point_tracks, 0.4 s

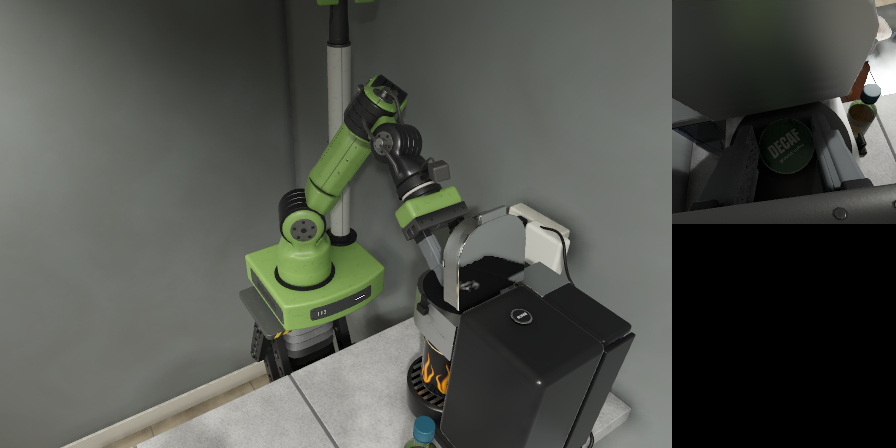R 186 69 768, 40 88 -24, -87 28 -40, 46. Camera 1897, -1 -83 -55
0: (423.8, 199.0, 0.797)
1: (476.2, 262.0, 0.781)
2: (441.9, 276.2, 0.754)

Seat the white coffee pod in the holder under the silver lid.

0: (427.1, 206.1, 0.794)
1: (480.4, 269.3, 0.789)
2: (438.7, 287.0, 0.756)
